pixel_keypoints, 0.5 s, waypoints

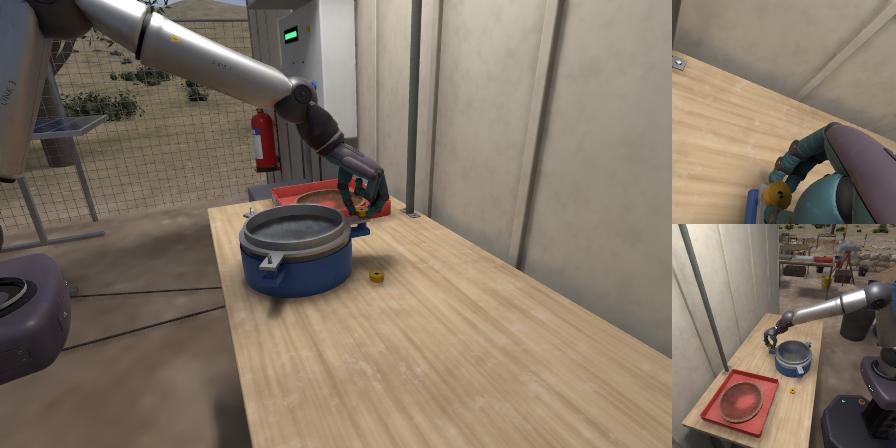R 50 -30 740, 3 92 40, 100 -2 -3, 17, tips 15 30 124, 24 62 125, 6 62 124, -10 42 56, -22 42 51. Base. Camera 1162, -4 -92 -39

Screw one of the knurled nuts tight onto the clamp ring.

R523383504522471514527477489t504521493i498488496m500492497r500500500l501499501 B500500500
